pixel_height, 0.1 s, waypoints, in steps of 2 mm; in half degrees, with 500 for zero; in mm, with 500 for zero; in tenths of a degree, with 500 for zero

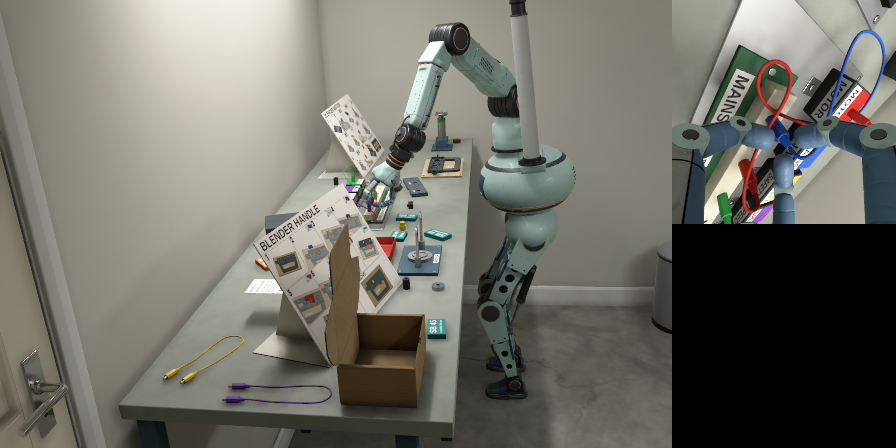R 48 711 2113, -56 82 6, -81 -56 13, 20, tips 0 -18 132, 16 9 132, -16 9 132. Base. Camera 1629, -3 34 94, 100 9 0

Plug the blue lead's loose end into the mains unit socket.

R368199465500500500505t500497500i502502500m498501500 B500500500
